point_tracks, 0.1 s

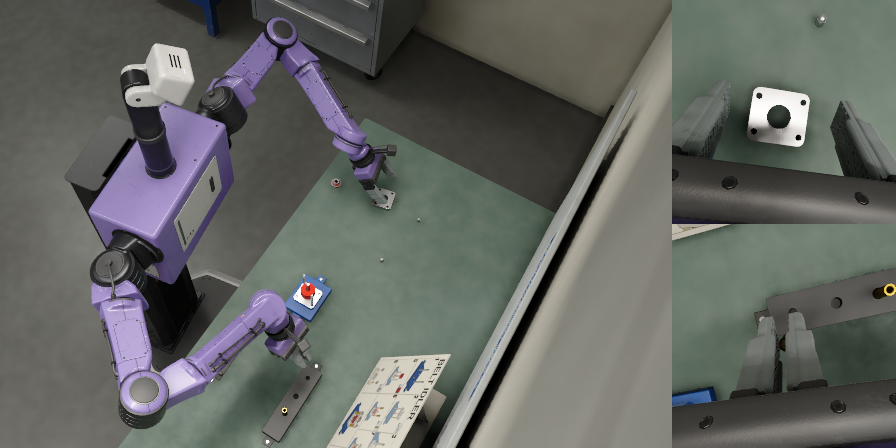R -82 327 1717, 34 67 66, -56 71 -42, 11. L 143 -106 2023, 51 58 63, -33 81 -48, 85. Base. Camera 1775, 4 -49 -87
0: (281.9, 330.0, 1.638)
1: (305.0, 353.0, 1.724)
2: (297.6, 363.1, 1.711)
10: (364.8, 159.4, 1.947)
11: (379.7, 200.7, 1.998)
12: (390.5, 171.8, 2.048)
base: (0.000, 0.000, 0.000)

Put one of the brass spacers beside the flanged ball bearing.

0: (287.0, 302.5, 1.652)
1: (307.9, 329.5, 1.734)
2: (302.6, 335.7, 1.726)
10: (364.7, 159.4, 1.947)
11: (379.6, 200.7, 1.998)
12: (390.4, 171.8, 2.048)
